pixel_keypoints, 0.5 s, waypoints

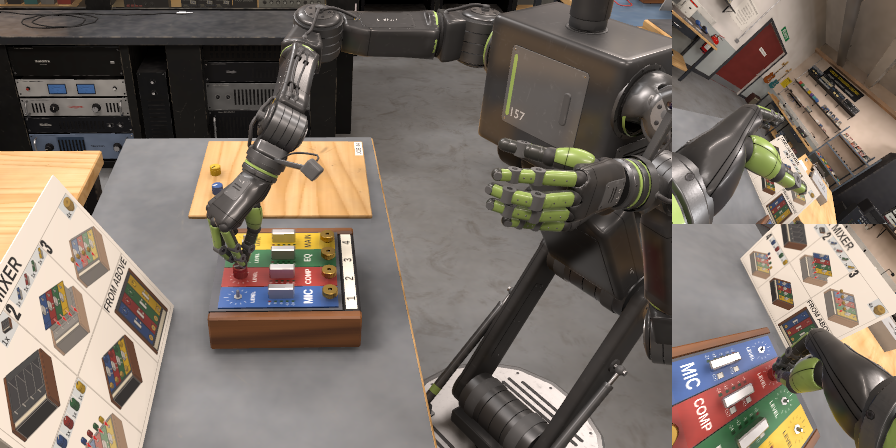R -155 54 1119, 0 84 55, -77 35 -53, 0, tips 15 41 124, 24 49 125, 7 49 125, -10 40 63, -21 39 57. L 189 -69 766, -95 -25 18, 28 -41 87, 96, tips 15 12 123, 21 -106 124, 4 -106 125, -13 -107 122, -28 -104 102. Base. Camera 782, 2 -83 -55

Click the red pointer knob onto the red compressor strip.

R399451498418536506391554490t500482501i500522500m500521501r500500502l500500502 L776444500670381500663433500 B500500499
